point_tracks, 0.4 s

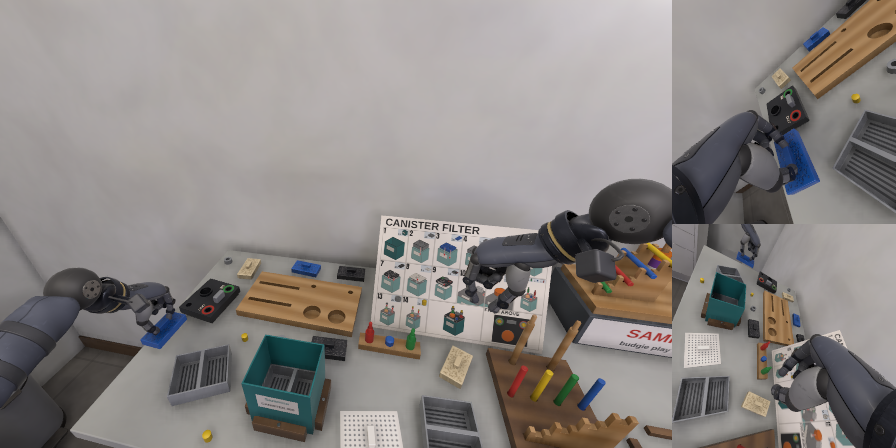R 242 125 475, 0 86 51, -77 -33 55, 5, tips 16 32 124, 16 62 125, 7 44 74, -10 41 66, -22 39 59. L -402 227 673, -1 86 51, -23 50 -84, 13, tips 15 -27 124, 16 -67 125, 6 -44 67, -10 -40 60, -21 -40 54. Base. Head -19 31. Camera 642, 0 -86 -51
0: (506.3, 238.2, 0.414)
1: (492.1, 303.2, 0.468)
2: (475.7, 295.8, 0.482)
3: (0.016, 0.032, 0.124)
4: (0.016, 0.062, 0.125)
5: (0.007, 0.044, 0.074)
6: (-0.010, 0.041, 0.066)
7: (-0.022, 0.039, 0.059)
10: (143.8, 282.0, 0.611)
11: (155.5, 326.9, 0.659)
12: (166.0, 315.7, 0.687)
13: (0.015, -0.027, 0.124)
14: (0.016, -0.067, 0.125)
15: (0.006, -0.044, 0.067)
16: (-0.010, -0.040, 0.060)
17: (-0.021, -0.040, 0.054)
base: (0.000, 0.000, 0.000)
head: (-0.327, 0.535)

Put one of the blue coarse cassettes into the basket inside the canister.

0: (506.3, 238.2, 0.414)
1: (492.0, 303.1, 0.469)
2: (475.9, 295.8, 0.483)
4: (0.015, 0.061, 0.125)
7: (-0.021, 0.039, 0.059)
10: (174.4, 282.0, 0.570)
11: (186.8, 327.8, 0.623)
12: (192.7, 320.5, 0.640)
13: (0.016, -0.037, 0.121)
14: (0.017, -0.057, 0.122)
15: (0.006, -0.044, 0.063)
16: (-0.010, -0.040, 0.058)
17: (-0.021, -0.040, 0.052)
